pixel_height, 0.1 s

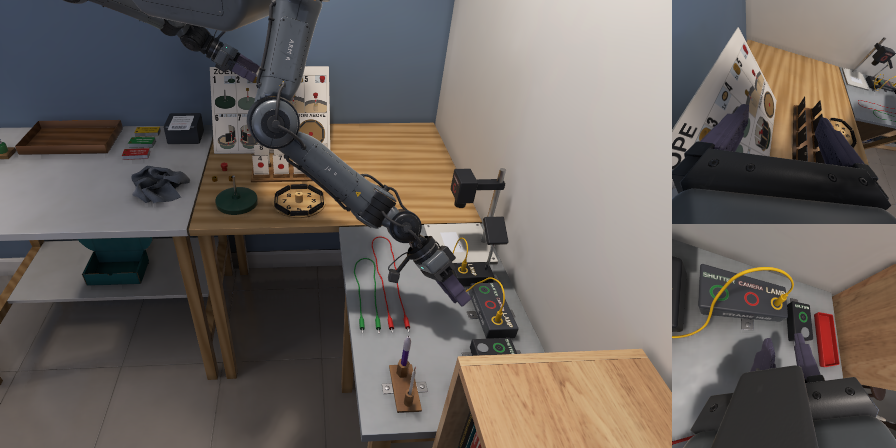R 294 803 763, 63 67 -39, 14 -60 -79, 30. L -262 603 1572, 85 52 -3, 3 -10 -99, 94. Base. Camera 897, 1 62 79, 100 -2 0

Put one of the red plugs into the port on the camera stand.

R447293096473490518500 L252071293 B500500500
